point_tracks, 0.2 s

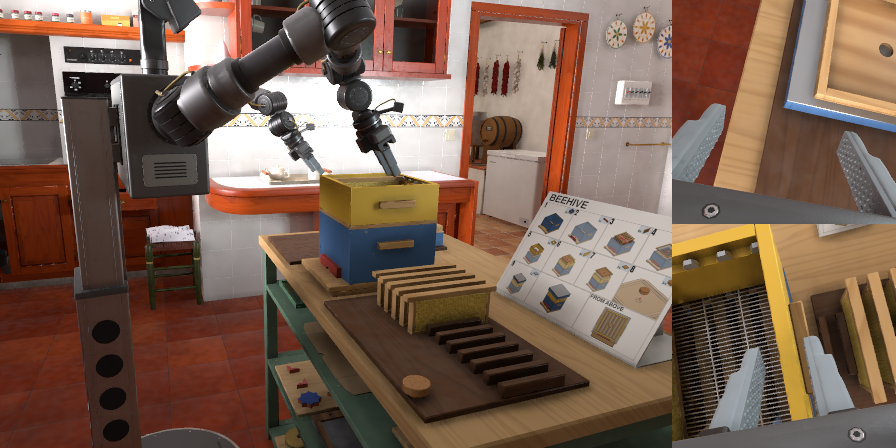R 141 -137 1233, 47 80 37, 34 22 -91, 31. L -71 -200 1792, 57 73 38, 34 21 -92, 86. Base. Camera 470, 1 -97 -23
0: (369.7, 127.5, 1.188)
1: (386.3, 167.8, 1.256)
2: (395.4, 170.2, 1.209)
10: (296.0, 142.9, 1.747)
11: (320.2, 170.2, 1.744)
12: (311.4, 167.2, 1.841)
base: (0.000, 0.000, 0.000)

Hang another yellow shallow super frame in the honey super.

0: (384.0, 132.5, 1.144)
1: (398.0, 175.5, 1.211)
2: (408.0, 178.3, 1.164)
10: (296.1, 142.9, 1.747)
11: (320.4, 170.2, 1.744)
12: (311.6, 167.2, 1.841)
